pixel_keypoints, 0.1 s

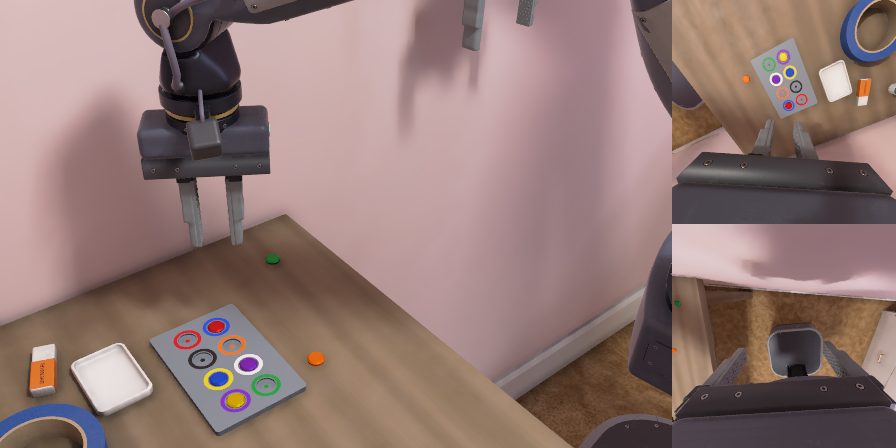R 204 -246 902, 0 82 57, 69 -41 60, 110. L -116 6 701, 0 82 57, -100 5 -8, 27. Camera 1299, 1 -82 -57

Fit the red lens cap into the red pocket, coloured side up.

R675099500 L362407544351560544396562537
